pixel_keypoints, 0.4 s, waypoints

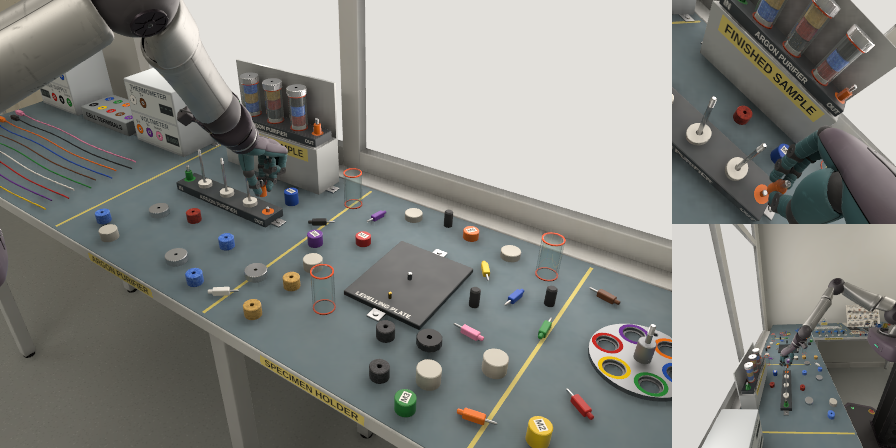R -148 -75 1191, 3 84 55, 48 -49 73, 8, tips 15 34 124, 24 57 126, 6 58 125, -10 43 56, -22 42 51. Base. Camera 665, -4 -84 -55

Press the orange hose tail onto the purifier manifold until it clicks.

R423375512426459514432452509t503511497i498492497m500496498r500500500l500500500 B500500500
